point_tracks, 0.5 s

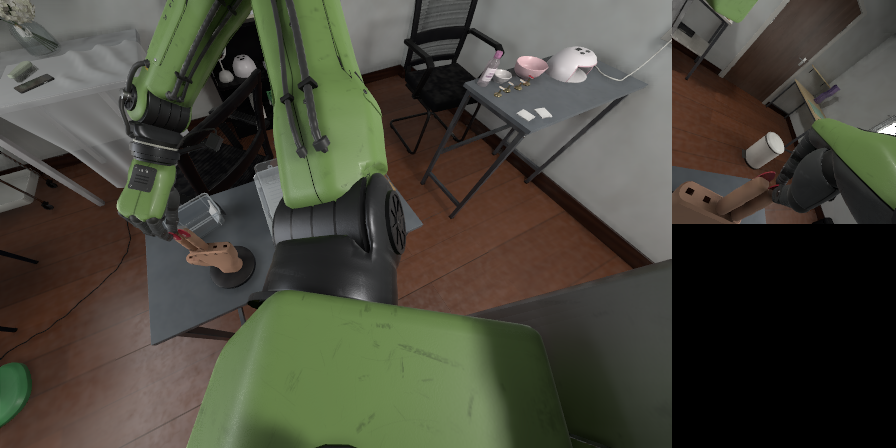R -325 15 438, -25 62 74, -8 75 -66, 0, tips 14 39 125, 16 55 126, 6 45 62, -10 43 56. Base. Head -82 60. Camera 1367, 0 -49 -87
0: (145.5, 184.9, 0.349)
1: (171.6, 227.0, 0.444)
2: (165.8, 234.9, 0.431)
3: (0.014, 0.039, 0.125)
4: (0.016, 0.055, 0.126)
5: (0.006, 0.045, 0.062)
6: (-0.010, 0.043, 0.056)
base: (0.000, 0.000, 0.000)
head: (-1.427, 1.056)

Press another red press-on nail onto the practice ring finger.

0: (145.3, 185.0, 0.349)
1: (172.5, 225.7, 0.447)
2: (164.6, 236.5, 0.429)
3: (0.015, 0.031, 0.125)
4: (0.015, 0.063, 0.126)
5: (0.006, 0.044, 0.071)
6: (-0.010, 0.041, 0.064)
head: (-1.424, 1.055)
